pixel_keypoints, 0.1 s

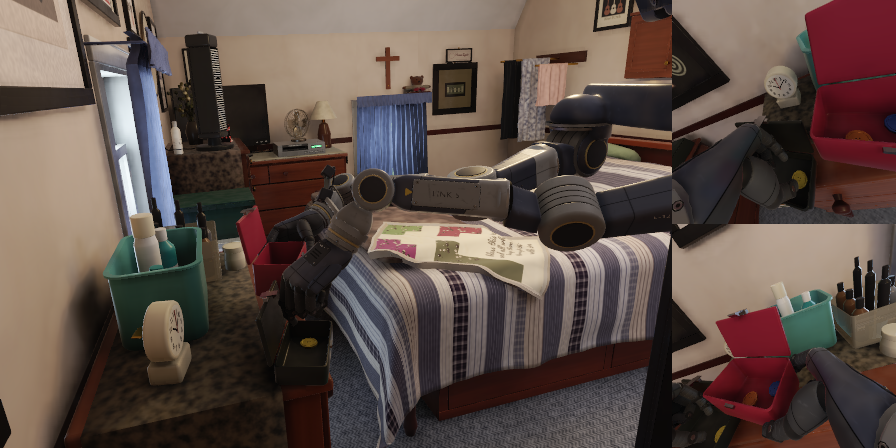R -100 77 916, -3 76 -65, -100 3 8, 80, tips 15 1 125, 24 102 126, 6 91 126, -10 43 56, -22 42 51. L -52 152 762, -4 90 42, 84 -20 50, 17, tips 15 -24 124, 15 -69 125, 6 -44 75, -10 -41 66, -21 -39 60. Camera 1365, -5 -95 -29

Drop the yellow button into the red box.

R455488500470554501430555499t503535498i500491502m501480498r500500500l501499500 L469541503477630499461639502t500500500i500500500m500500500r500500500l500500500
